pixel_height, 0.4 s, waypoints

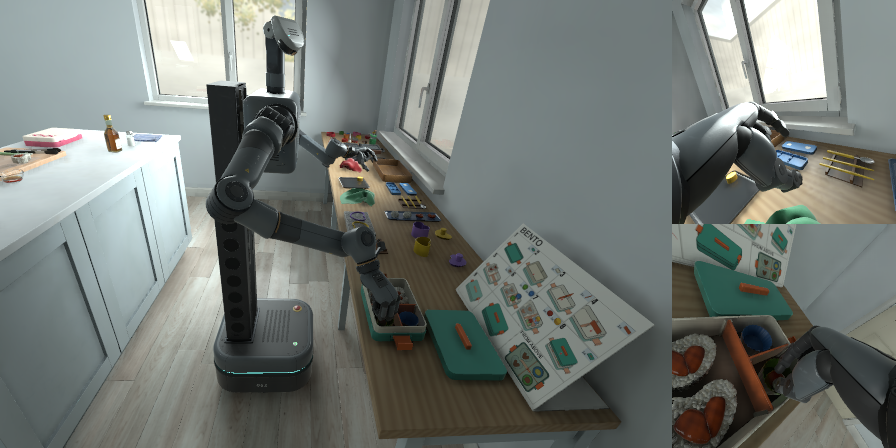R 181 624 670, 3 100 -2, 61 -3 -79, 0, tips 17 35 123, 24 58 125, 6 44 75, -13 40 66. L 214 464 1585, 67 74 4, -48 47 -74, 37, tips 17 -9 124, 27 -83 125, 6 -44 74, -13 -40 67. Base. Camera 669, 4 46 89, 100 -8 0

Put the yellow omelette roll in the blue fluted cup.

R383315046500500500501t500499500i500501500m500500500r500500500 L369163205t500500500i500500500m500500500r500500500
